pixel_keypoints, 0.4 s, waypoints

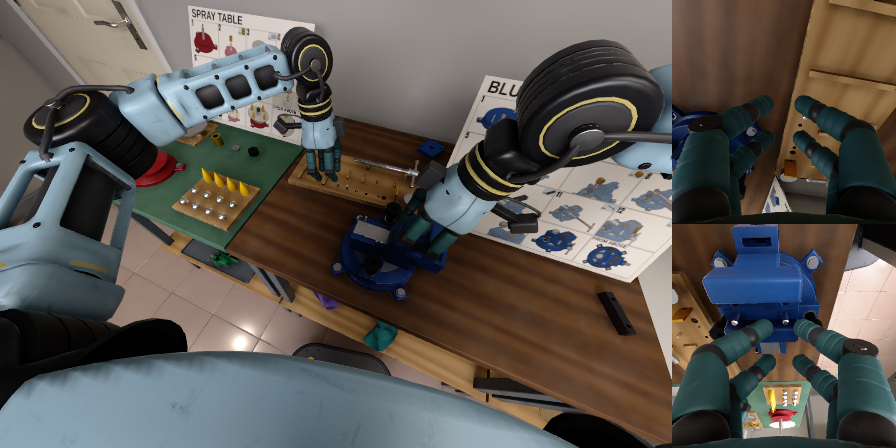R 120 13 355, -26 46 85, -40 75 -53, 17, tips 19 -17 131, 19 16 131, -19 16 131, -19 -16 131. L -19 -121 517, 12 61 79, 19 -79 58, 17, tips 19 17 131, 19 -17 131, -19 -17 131, -19 17 131. Base. Camera 455, 0 -56 -83

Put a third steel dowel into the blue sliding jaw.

R709418462635488471633511477t500501500i500500500m500499500r500500500 L511361579520424557515435570t500499500i500501500m500501500r500499500 B500500500
